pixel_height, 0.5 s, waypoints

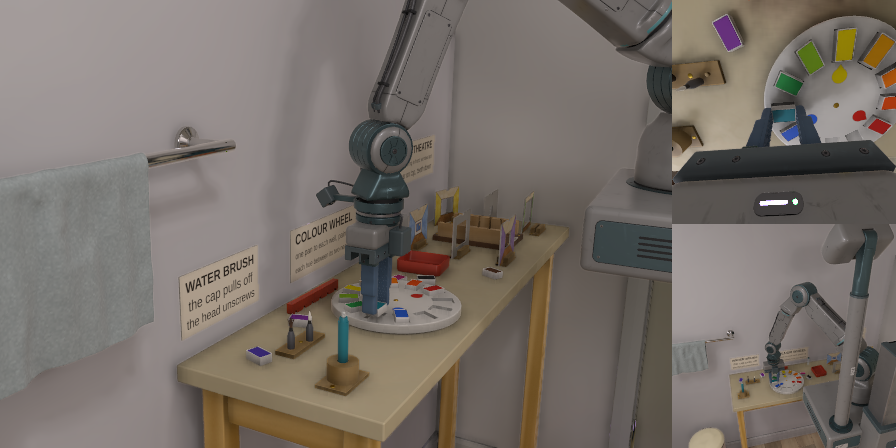R 62 364 977, 0 100 0, 48 0 88, 30. Base. Camera 402, 0 25 97, 100 -1 0

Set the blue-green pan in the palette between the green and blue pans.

R374305029500499500515 B500500500
